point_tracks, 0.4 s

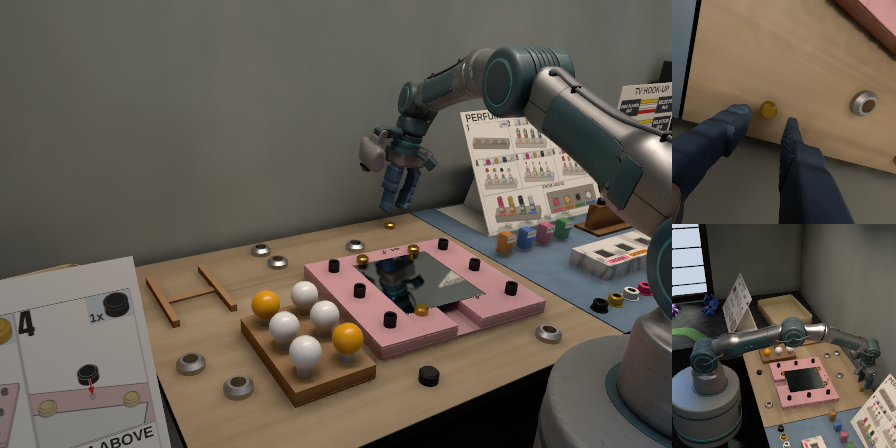R 121 -43 1271, -25 91 34, -76 3 -64, 37. Base. Camera 514, 4 -92 -39
0: (401.5, 156.0, 1.230)
1: (395.1, 204.6, 1.289)
2: (377.9, 204.8, 1.252)
base: (0.000, 0.000, 0.000)

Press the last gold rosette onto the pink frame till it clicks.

0: (401.3, 159.1, 1.232)
1: (394.8, 207.2, 1.293)
2: (377.4, 207.5, 1.255)
